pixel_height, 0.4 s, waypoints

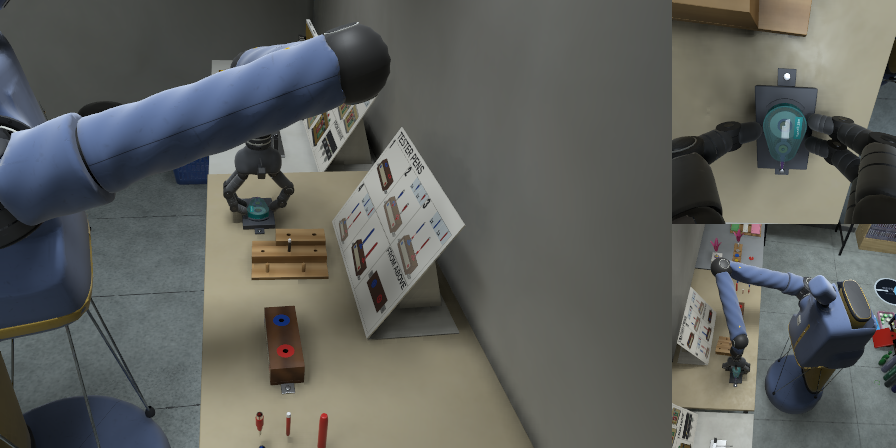R -145 767 1227, -1 100 0, -99 -1 -16, 54, tips 0 -38 163, 15 38 165, -15 38 164. Base. Camera 797, 4 55 84, 100 -7 0

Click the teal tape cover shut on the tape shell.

R257202046500500500499t500499501i500500500m500500500 B500500500
